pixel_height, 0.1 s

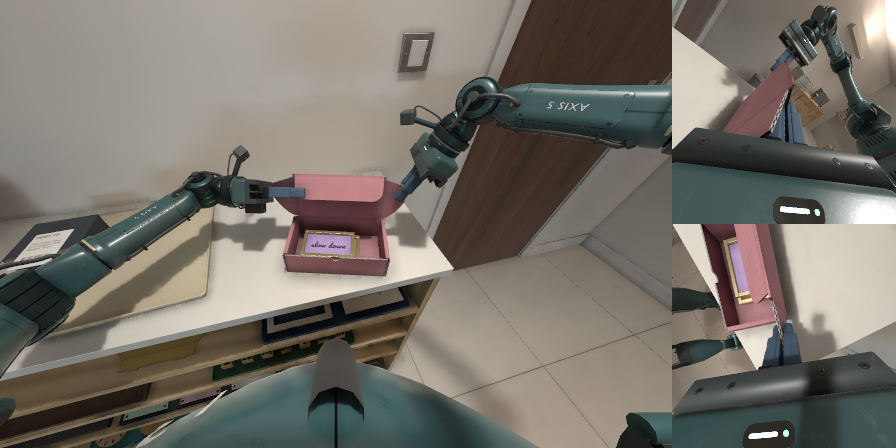R 140 298 414, -45 89 3, 6 0 100, 2. L -76 287 404, 100 0 -5, -4 -58 -81, 2. Base. Head 0 43. Camera 432, 0 68 73, 100 0 0

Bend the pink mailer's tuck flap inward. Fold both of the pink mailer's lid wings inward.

R399194134500500500498 L299193144491499502498 B500500500 E501500
